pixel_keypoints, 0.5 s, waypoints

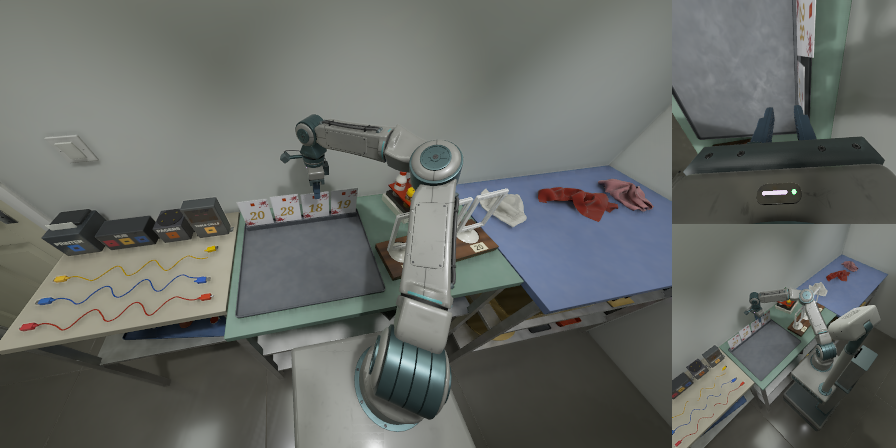R -69 -113 807, 0 67 74, -19 -73 66, 28. Base. Camera 714, 0 -67 -74

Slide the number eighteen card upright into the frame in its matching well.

R475404547479453542477441541 B500500500
